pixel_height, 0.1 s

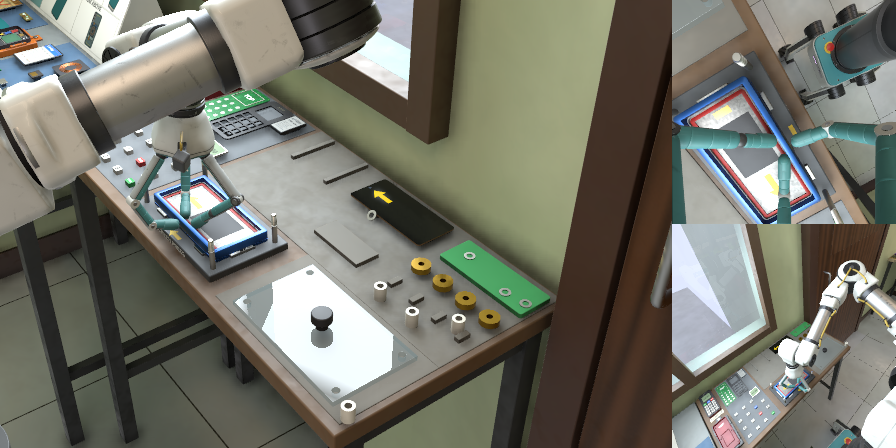R -210 779 1034, -6 100 -5, -92 -4 40, 20, tips 0 -16 167, 14 8 168, -14 8 167. Base. Camera 782, 0 59 81, 100 -1 0

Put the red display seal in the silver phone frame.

R188222028500500500501t500500500i500500500m500500500 B500500500
